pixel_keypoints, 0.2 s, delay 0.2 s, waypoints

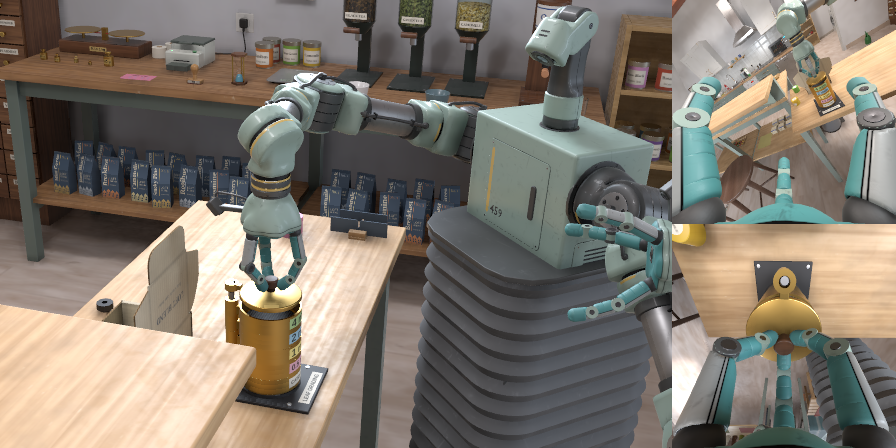R -103 88 1289, -3 91 41, 68 -28 67, 17, tips 0 -16 146, 14 8 147, -15 9 146. L 322 37 1077, -98 -4 18, 18 -35 92, 142, tips 0 82 147, 71 -41 147, -71 -41 147. Base. Camera 801, 4 -91 -40

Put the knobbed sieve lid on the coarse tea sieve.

R434488505429594508439588500t500514493i481488488m519489489 L836547500736508500747578500 B500500500
